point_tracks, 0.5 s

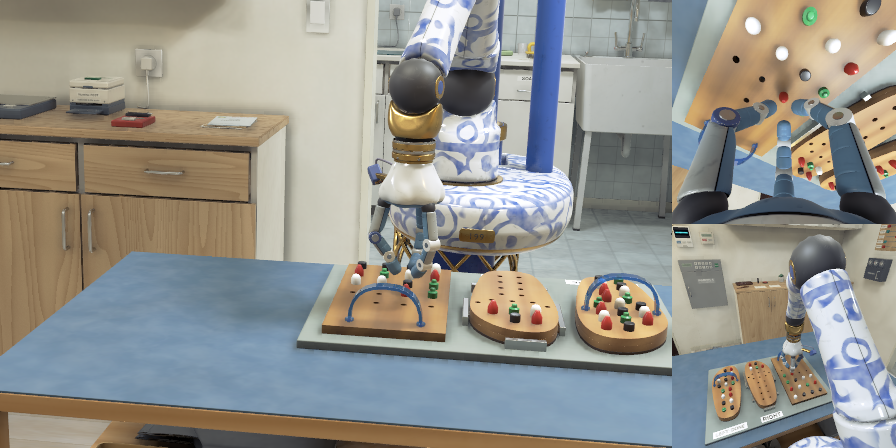R 103 57 1457, -2 97 23, 100 1 5, 21, tips 0 -18 147, 16 9 147, -16 9 147. Base. Camera 1269, 3 -97 -24
0: (411.5, 180.0, 1.430)
1: (393.7, 263.6, 1.456)
2: (422.5, 263.8, 1.458)
3: (0.000, -0.018, 0.147)
4: (0.016, 0.009, 0.147)
5: (-0.016, 0.009, 0.147)
base: (0.000, 0.000, 0.000)

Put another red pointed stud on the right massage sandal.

0: (411.2, 184.6, 1.432)
1: (392.8, 267.7, 1.459)
2: (421.6, 268.2, 1.461)
